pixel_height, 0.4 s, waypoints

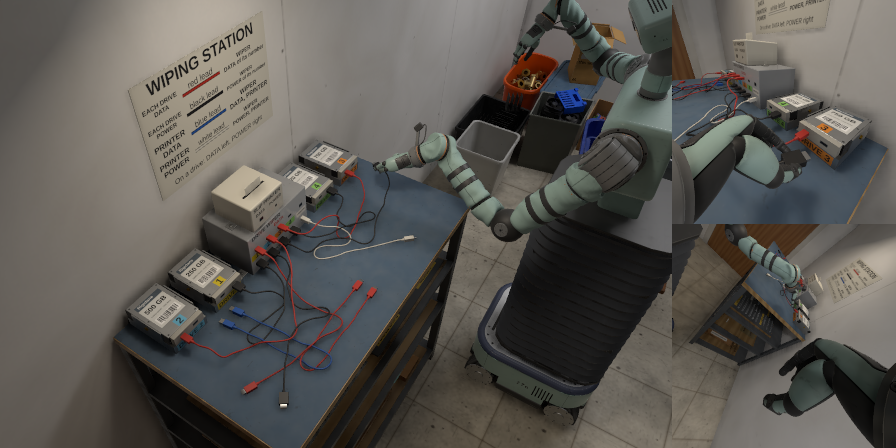R 608 900 1635, -9 98 15, -84 0 -54, 19, tips 12 17 104, 12 61 105, 6 36 62. L 132 1059 1282, -46 67 59, 79 -1 62, 8, tips 14 -25 104, 13 -54 105, 6 -38 53. Base. Camera 1132, 0 71 70, 100 0 0

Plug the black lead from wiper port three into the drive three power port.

R520059232500500500500t500500500i500500500m500500500 L364165052498460500492t501481493i503518493 B500500500
